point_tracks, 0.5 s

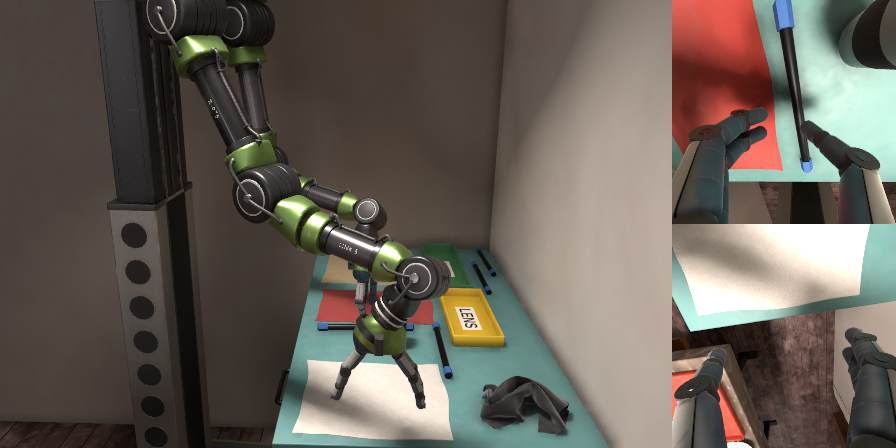R 75 301 1009, 0 96 29, 99 3 -10, 126, tips 0 -75 146, 12 74 147, -12 74 147. L 76 210 1487, 4 92 39, -29 38 -88, 36, tips 0 27 145, 12 -26 147, -12 -26 147. Base. Camera 1491, -1 -96 -28
0: (378.9, 331.9, 0.975)
1: (336.4, 391.0, 1.017)
2: (419.4, 395.8, 1.001)
3: (0.000, -0.075, 0.146)
4: (0.012, 0.074, 0.147)
5: (-0.012, 0.074, 0.147)
10: (363.3, 262.4, 1.440)
11: (361.4, 309.1, 1.463)
12: (366.7, 298.2, 1.512)
13: (0.000, 0.027, 0.145)
14: (0.012, -0.026, 0.147)
15: (-0.012, -0.026, 0.147)
base: (0.000, 0.000, 0.000)

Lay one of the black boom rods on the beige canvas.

0: (378.8, 332.0, 0.975)
1: (336.4, 391.1, 1.017)
2: (419.4, 395.9, 1.001)
10: (365.2, 270.4, 1.425)
11: (365.1, 317.3, 1.449)
12: (364.4, 305.1, 1.501)
